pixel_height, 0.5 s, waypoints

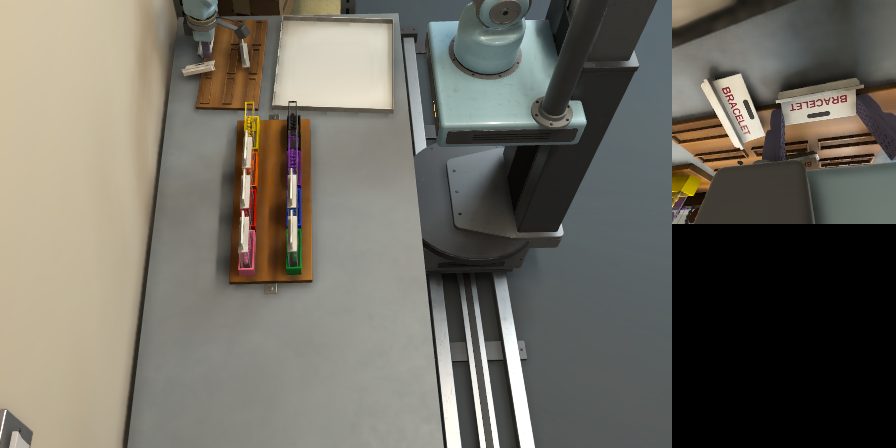R -296 1257 1260, -5 100 0, 3 0 100, 69. Base. Camera 1281, 0 85 53, 100 0 0

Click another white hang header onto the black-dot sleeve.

R209042075513482490490 B500500500
